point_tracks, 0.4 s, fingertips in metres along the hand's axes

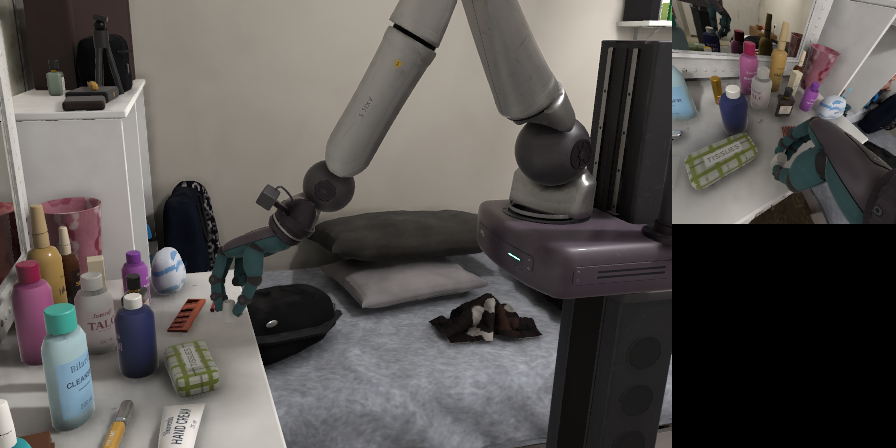R -160 123 933, -22 97 -2, -85 -19 50, 13, tips 15 32 124, 24 60 125, 6 60 125, -9 40 58, -21 40 53. Camera 457, 0 -96 -29
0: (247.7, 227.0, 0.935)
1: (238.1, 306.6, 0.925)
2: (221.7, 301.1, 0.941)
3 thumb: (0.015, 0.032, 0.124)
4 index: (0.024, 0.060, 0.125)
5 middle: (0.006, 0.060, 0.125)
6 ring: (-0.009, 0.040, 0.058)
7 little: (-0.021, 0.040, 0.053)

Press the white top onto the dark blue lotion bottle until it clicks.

0: (216.8, 173.4, 0.887)
1: (203.4, 255.8, 0.882)
2: (193.2, 252.8, 0.892)
3 thumb: (0.017, 0.048, 0.119)
4 index: (0.023, 0.051, 0.122)
5 middle: (0.005, 0.054, 0.122)
6 ring: (-0.010, 0.041, 0.056)
7 little: (-0.021, 0.041, 0.052)
